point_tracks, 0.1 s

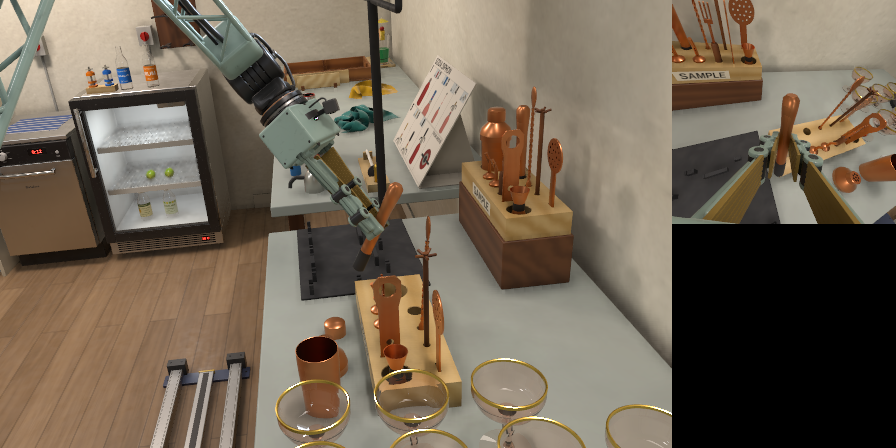R 63 -3 1063, 62 78 1, -37 31 -88, 19. Camera 613, -8 -90 -43
0: (328.6, 168.0, 1.061)
1: (374.3, 217.8, 1.080)
2: (367.2, 224.7, 1.045)

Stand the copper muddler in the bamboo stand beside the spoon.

0: (333.1, 180.0, 1.024)
1: (388.4, 224.4, 1.021)
2: (382.5, 229.8, 0.999)
